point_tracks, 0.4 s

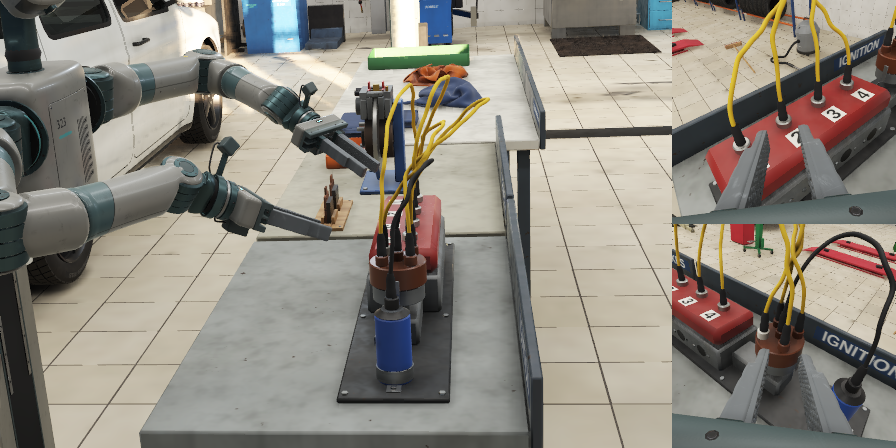R -31 8 1710, 84 27 48, 42 25 -87, 34. L 66 -120 2181, 72 56 -41, -62 26 -73, 34. Base. Camera 766, -6 -95 -30
0: (253.1, 208.4, 1.653)
1: (309.9, 223.9, 1.734)
2: (323.1, 232.2, 1.686)
10: (325.4, 137.0, 2.231)
11: (358.2, 169.4, 2.161)
12: (373.7, 163.7, 2.201)
base: (0.000, 0.000, 0.000)

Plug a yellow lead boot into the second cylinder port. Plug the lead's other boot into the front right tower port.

0: (222.2, 198.9, 1.629)
1: (281.1, 215.1, 1.710)
2: (293.7, 223.3, 1.663)
10: (306.7, 124.6, 2.252)
11: (338.3, 156.4, 2.182)
12: (354.0, 151.0, 2.222)
